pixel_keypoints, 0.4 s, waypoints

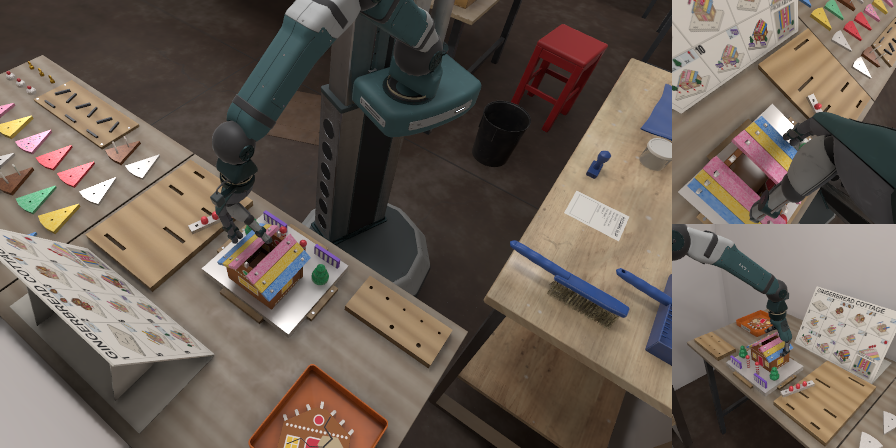R -182 28 973, 42 79 45, -72 -1 69, 96, tips 15 -10 124, 21 102 125, 4 103 126. Base. Camera 941, 7 -61 -79

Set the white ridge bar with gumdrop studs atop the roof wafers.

R379436511425500532393507500t500515502i500489500m500490500 B500500500
